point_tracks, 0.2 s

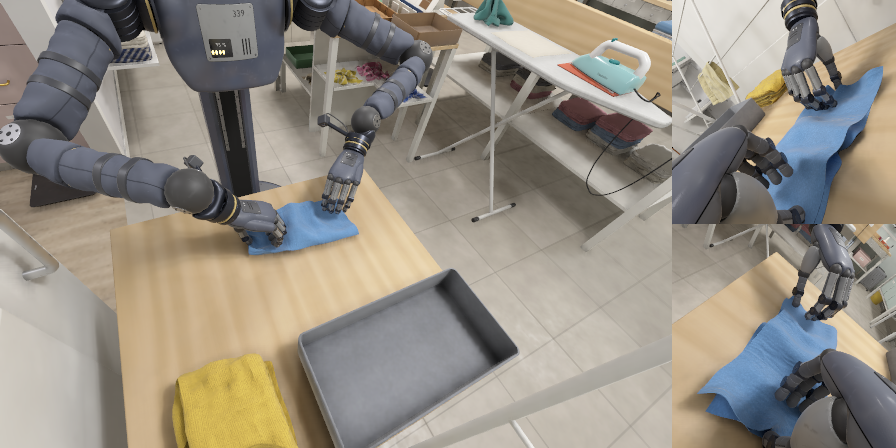R -173 27 693, -11 62 77, 89 -29 36, 32, tips 15 23 124, 21 69 125, 4 71 125, -13 71 122, -28 73 109. L -15 -52 768, -26 83 49, 24 -43 87, 30, tips 15 -24 125, 21 -69 125, 4 -70 125, -13 -70 121, -28 -72 109. Base. Camera 1389, 12 -62 -77
0: (253.7, 198.8, 0.600)
1: (247.0, 238.6, 0.683)
2: (269.7, 231.6, 0.702)
3: (0.015, 0.023, 0.124)
4: (0.021, 0.069, 0.125)
5: (0.004, 0.071, 0.125)
6: (-0.013, 0.071, 0.122)
7: (-0.028, 0.073, 0.109)
10: (341.8, 157.3, 0.710)
11: (331.4, 198.6, 0.790)
12: (326.3, 206.0, 0.747)
13: (0.015, -0.024, 0.125)
14: (0.021, -0.069, 0.125)
15: (0.004, -0.070, 0.125)
16: (-0.013, -0.070, 0.121)
17: (-0.028, -0.072, 0.109)
base: (0.000, 0.000, 0.000)

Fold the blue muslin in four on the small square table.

0: (253.9, 199.7, 0.601)
1: (248.0, 238.9, 0.685)
2: (268.8, 232.6, 0.703)
3: (0.015, 0.027, 0.124)
4: (0.021, 0.066, 0.125)
5: (0.004, 0.068, 0.125)
6: (-0.013, 0.067, 0.122)
7: (-0.028, 0.069, 0.109)
10: (341.9, 158.3, 0.712)
11: (331.7, 198.9, 0.795)
12: (326.1, 207.2, 0.747)
13: (0.015, -0.019, 0.125)
14: (0.021, -0.070, 0.125)
16: (-0.013, -0.069, 0.121)
